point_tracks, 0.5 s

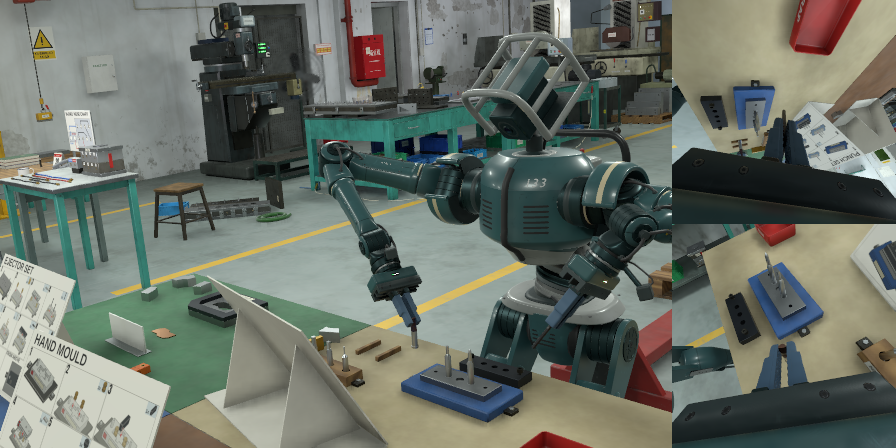R 169 213 1642, 37 80 -48, -90 18 -40, 10. L 387 169 1300, -54 80 27, -66 -21 -72, 5. Base. Camera 703, -9 -97 -23
0: (389.0, 273.9, 1.700)
1: (416.6, 317.3, 1.648)
2: (405.2, 320.3, 1.636)
10: (598.4, 265.7, 1.268)
11: (551.8, 318.4, 1.291)
12: (558.2, 320.0, 1.309)
base: (0.000, 0.000, 0.000)

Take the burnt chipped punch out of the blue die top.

0: (388.3, 290.2, 1.712)
1: (414.9, 333.9, 1.661)
2: (407.4, 336.1, 1.652)
10: (598.3, 265.6, 1.268)
11: (552.4, 318.4, 1.293)
12: (557.5, 319.6, 1.307)
